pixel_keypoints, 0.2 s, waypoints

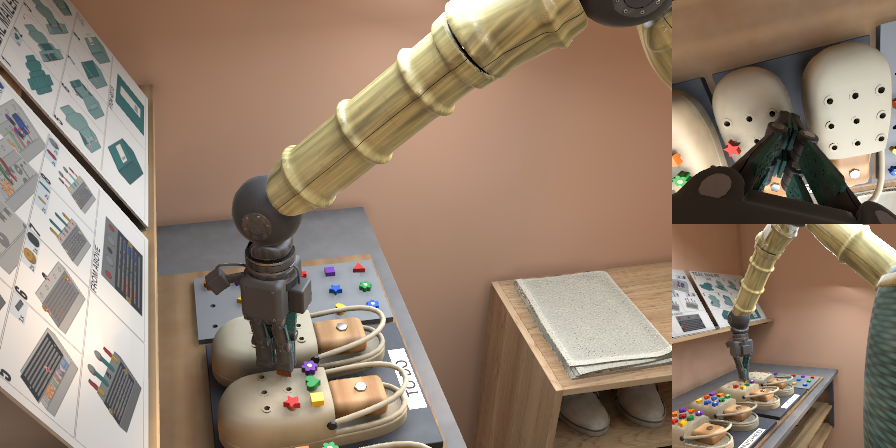R -81 180 1140, 1 85 52, 32 -49 81, 0. Camera 870, 0 -85 -52

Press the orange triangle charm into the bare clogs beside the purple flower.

R435582498433705490444676506
